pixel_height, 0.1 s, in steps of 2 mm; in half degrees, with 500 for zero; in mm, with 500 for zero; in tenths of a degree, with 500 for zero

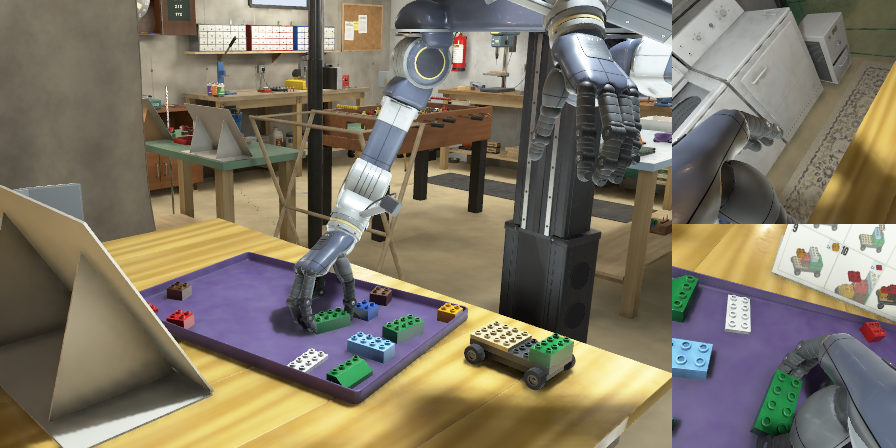R -8 435 984, 12 97 -21, -84 -1 -54, 58, tips 15 10 124, 24 84 125, 7 84 125, -10 40 64, -21 39 58. L 247 127 711, -16 99 -2, -19 -1 98, 96, tips 15 12 123, 21 -106 124, 4 -106 125, -13 -107 122, -28 -104 102. Base. Camera 1426, 0 27 96, 100 -1 0

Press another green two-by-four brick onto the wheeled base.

R328312499500500500485t501523497i499487499m499488498r500500498l501500498 L561158650500500500500 B500500500
